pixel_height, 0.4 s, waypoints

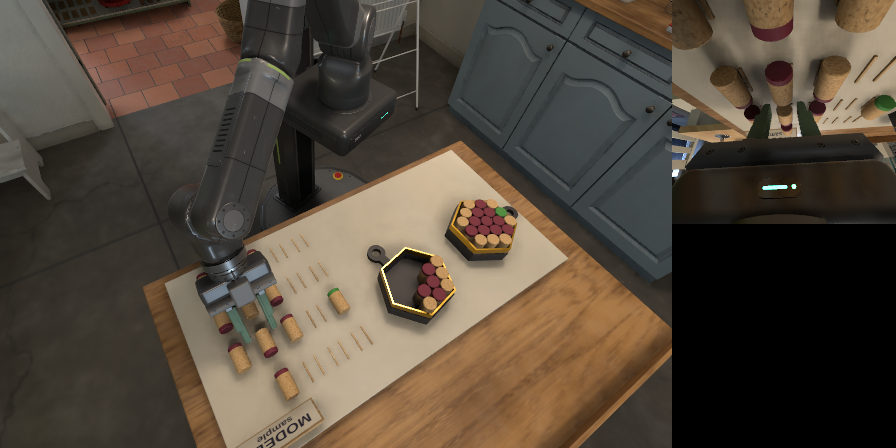R -106 600 187, 31 82 -49, 85 0 53, 36. Base. Camera 632, 4 83 56, 100 -4 0

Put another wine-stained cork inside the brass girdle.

R258327030500500500464 B500500500
